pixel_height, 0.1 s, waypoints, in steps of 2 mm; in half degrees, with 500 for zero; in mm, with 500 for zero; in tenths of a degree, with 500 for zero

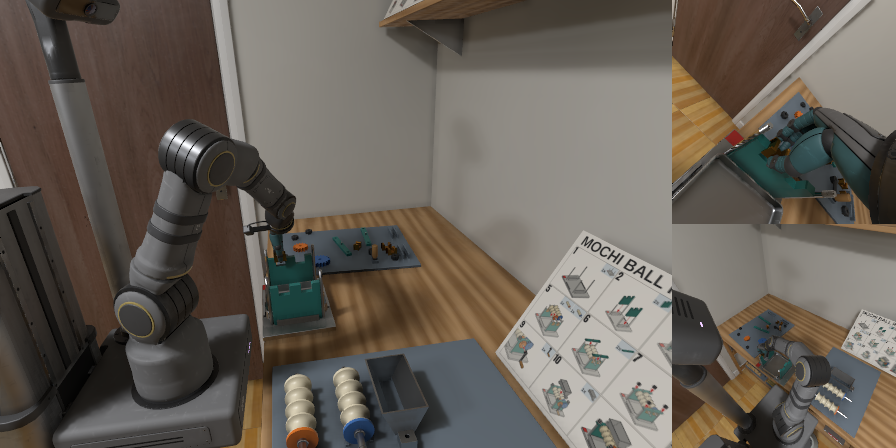R -172 452 941, 2 100 3, -19 -3 98, 13, tips 12 24 105, 20 49 105, 6 50 105. Base. Camera 1391, -2 37 93, 100 5 0

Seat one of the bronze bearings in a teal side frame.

R279256467499500500488t502519494i499491497m499492496 B500500500
